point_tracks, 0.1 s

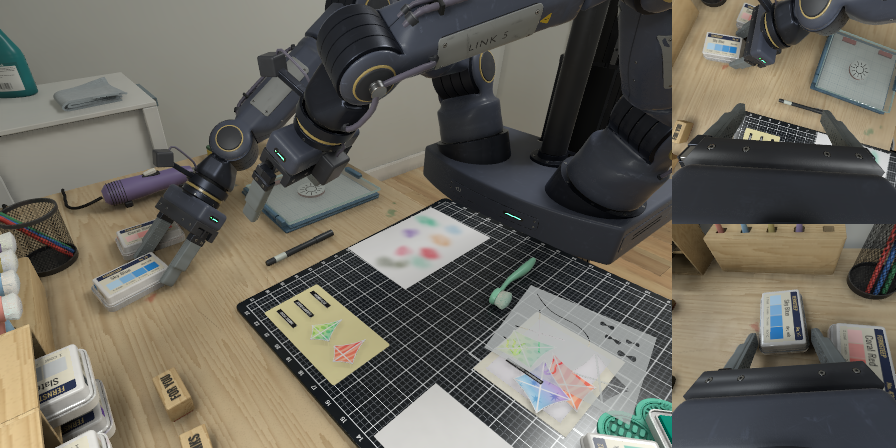R -278 63 654, -52 85 -12, -72 -35 60, 77. L -67 -43 569, -40 52 75, 64 -43 64, 110. Camera 417, -3 -84 -54
0: (198.2, 198.9, 0.669)
1: (170.3, 277.7, 0.625)
2: (140.8, 251.6, 0.683)
10: (318.4, 129.9, 0.478)
11: (317.5, 173.8, 0.610)
12: (248.3, 211.4, 0.528)

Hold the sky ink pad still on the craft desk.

0: (198.3, 198.9, 0.669)
1: (167.5, 275.2, 0.630)
2: (143.2, 253.8, 0.678)
10: (318.3, 130.0, 0.478)
11: (317.4, 173.9, 0.610)
12: (248.2, 211.5, 0.528)
